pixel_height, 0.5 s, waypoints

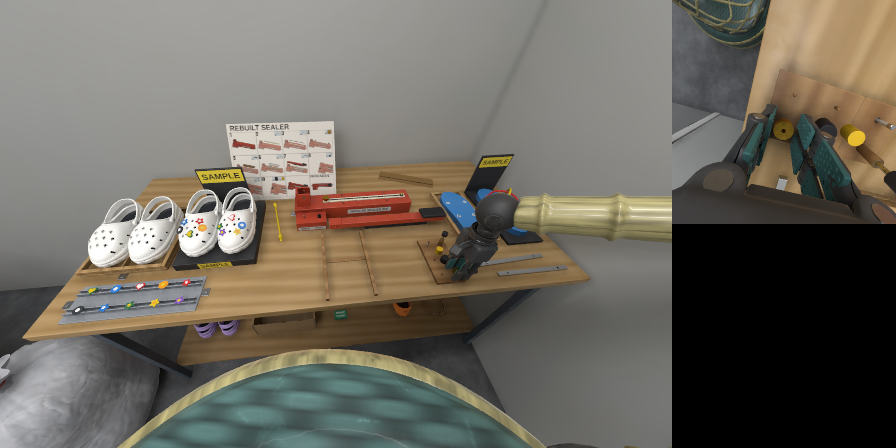R 366 573 377, 0 100 0, -12 0 99, 30. Base. Camera 609, 0 71 70, 100 0 0

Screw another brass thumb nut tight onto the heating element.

R457269034500500500486 B500500500
